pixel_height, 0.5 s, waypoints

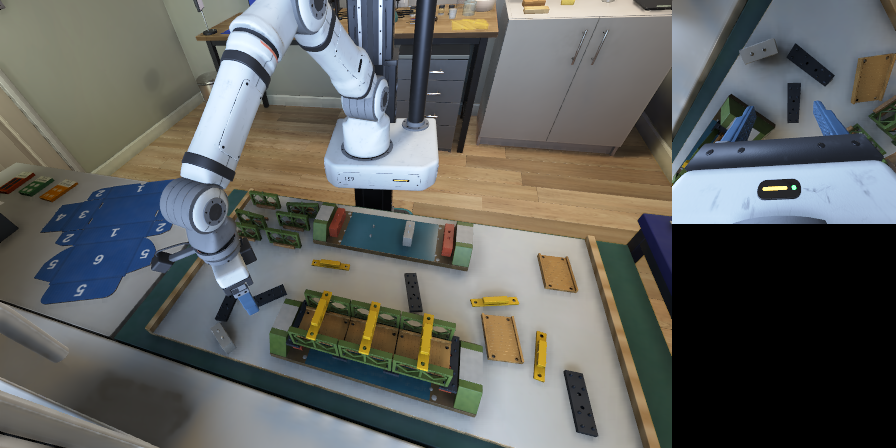R -227 503 329, 0 100 1, -48 0 87, 83. Camera 599, -7 72 70, 100 10 0

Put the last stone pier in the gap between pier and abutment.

R214327071500477501500
